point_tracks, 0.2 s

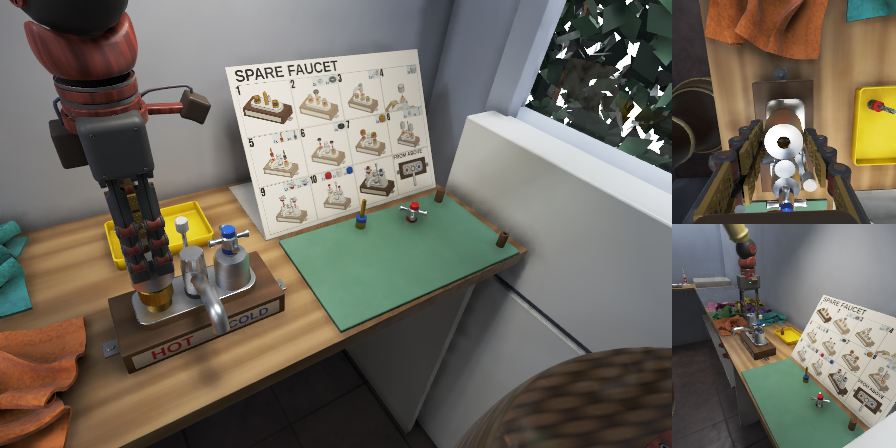R -227 28 474, -9 77 63, -52 -57 63, 47. Camera 1350, 9 -78 -62
0: (118.4, 158.1, 0.399)
1: (150.3, 264.7, 0.453)
2: (137.8, 230.1, 0.495)

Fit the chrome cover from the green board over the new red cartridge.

0: (120.9, 164.2, 0.396)
1: (151.0, 267.5, 0.456)
2: (139.1, 234.2, 0.493)
